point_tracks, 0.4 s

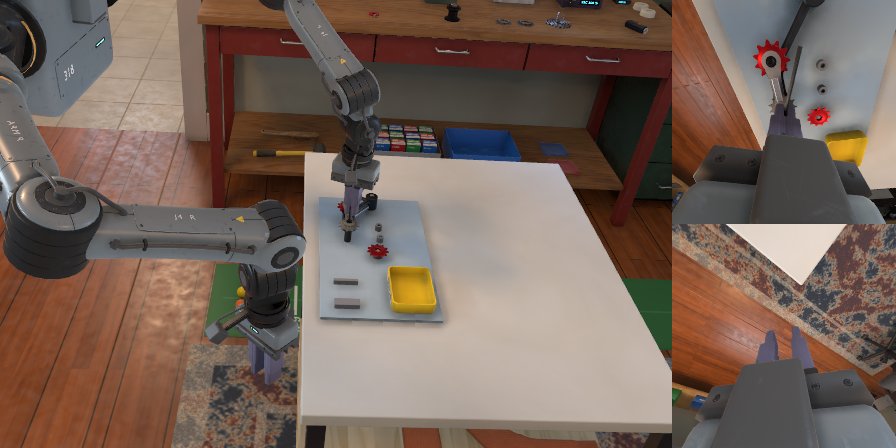R -114 237 1140, -7 80 59, 73 44 -52, 22. L 36 -36 1563, -7 81 59, 94 26 -24, 3. Base. Camera 984, 7 -81 -59
0: (265.8, 314.7, 1.070)
1: (256.2, 361.2, 1.151)
2: (273.9, 375.5, 1.129)
10: (355.7, 160.5, 1.492)
11: (355.8, 208.0, 1.560)
12: (346.0, 205.4, 1.565)
base: (0.000, 0.000, 0.000)

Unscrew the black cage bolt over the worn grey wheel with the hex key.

0: (265.8, 314.9, 1.070)
1: (256.2, 361.4, 1.151)
2: (274.0, 375.6, 1.130)
10: (353.5, 160.7, 1.493)
11: (353.3, 207.0, 1.564)
12: (344.4, 206.8, 1.562)
